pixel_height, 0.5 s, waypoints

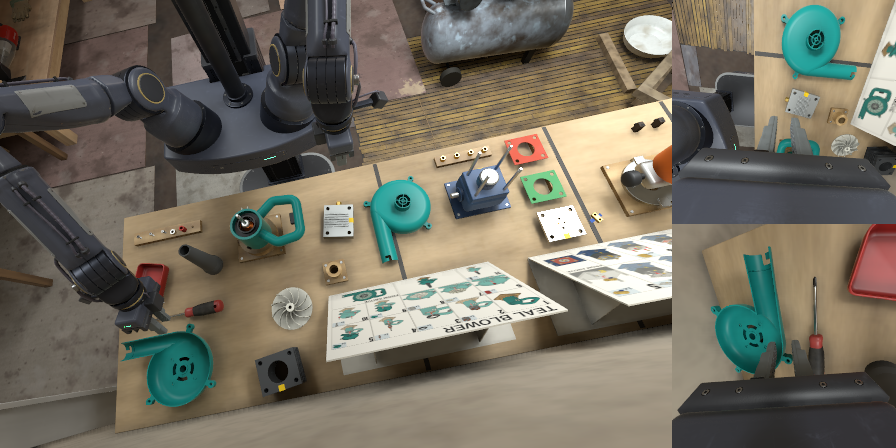R -497 787 53, 5 93 -37, -14 37 92, 22. L -57 648 400, -1 100 0, 19 0 -98, 18. Base. Camera 888, -10 93 34, 99 10 0

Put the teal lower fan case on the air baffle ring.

R163325095498496500500 L343153241500496500500 B500500500
